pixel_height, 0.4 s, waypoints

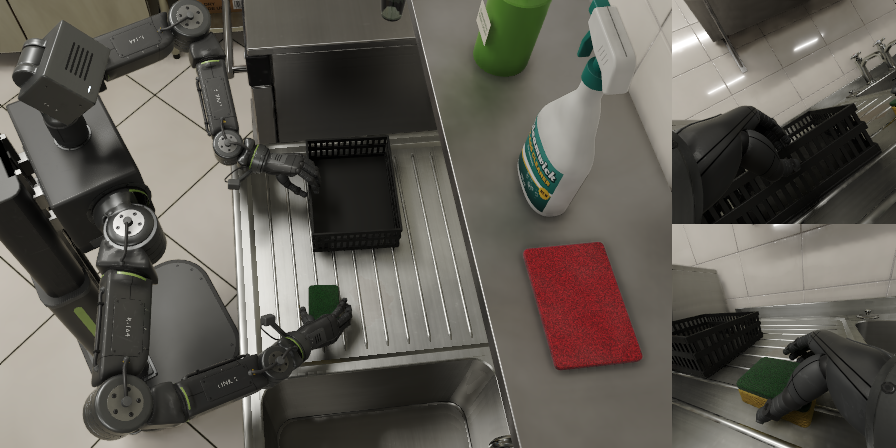R 4 1317 545, 5 61 79, 97 -20 10, 78, tips 13 -6 104, 18 85 105, 3 85 105, -10 85 102, -23 82 89. L -32 1271 804, 61 74 -30, -76 64 5, 21, tips 13 -22 105, 17 -58 105, 3 -54 105, -11 -52 102, -23 -54 92. Camera 1348, 2 87 49, 100 -2 0

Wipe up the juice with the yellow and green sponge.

R323306031500500500499t500501500i500500500m500500500r500499500l499502499 L308190077500500500516t500508500i501493500m501490500r500487500l500488500
